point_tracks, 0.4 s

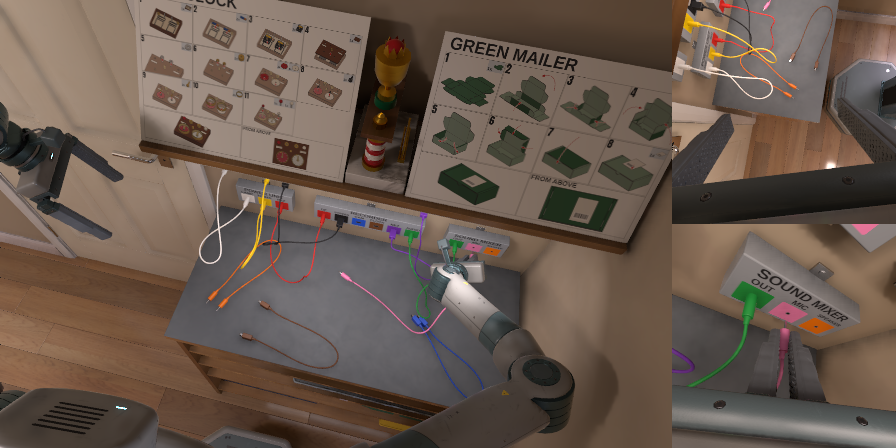R 376 99 1310, 48 -16 86, 87 -7 -49, 11. L -452 -40 937, 39 45 80, 8 85 -52, 128. Base. Camera 1285, 4 -52 -85
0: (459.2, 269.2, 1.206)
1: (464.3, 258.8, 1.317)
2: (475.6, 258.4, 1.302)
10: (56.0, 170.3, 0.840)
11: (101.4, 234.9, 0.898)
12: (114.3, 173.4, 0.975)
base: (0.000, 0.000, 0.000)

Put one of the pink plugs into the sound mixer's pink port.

0: (459.7, 267.8, 1.211)
1: (466.8, 256.6, 1.319)
2: (474.0, 256.4, 1.309)
10: (55.9, 170.1, 0.840)
11: (101.4, 234.9, 0.898)
12: (114.3, 173.2, 0.975)
